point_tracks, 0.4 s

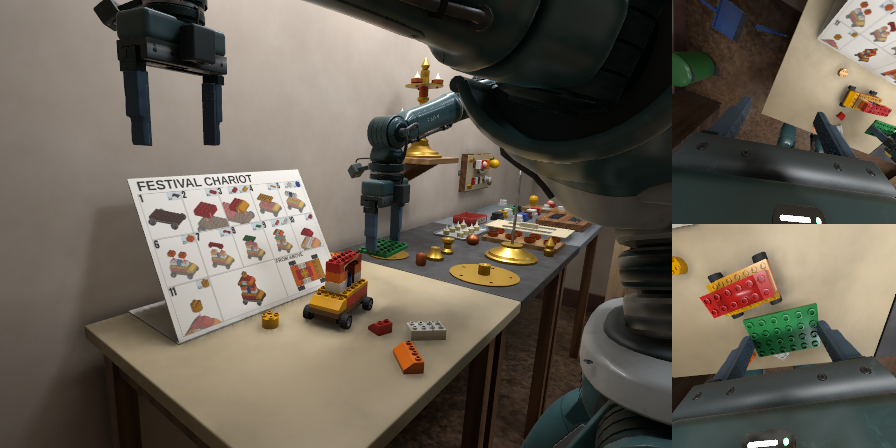R 95 32 805, -1 98 20, 57 -15 81, 88. L -181 -103 470, -4 98 21, 48 -17 86, 88. Base. Camera 346, 3 -98 -21
0: (385.0, 178.5, 0.782)
1: (369.0, 244.4, 0.762)
2: (395.0, 234.2, 0.849)
10: (173.8, 22.2, 0.445)
11: (213.3, 134.9, 0.517)
12: (136.8, 132.9, 0.424)
base: (0.000, 0.000, 0.000)

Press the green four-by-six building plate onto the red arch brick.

0: (345.7, 172.6, 0.771)
1: (331.5, 239.0, 0.753)
2: (355.1, 229.7, 0.837)
10: (173.5, 22.0, 0.444)
11: (213.2, 134.8, 0.517)
12: (136.6, 133.1, 0.424)
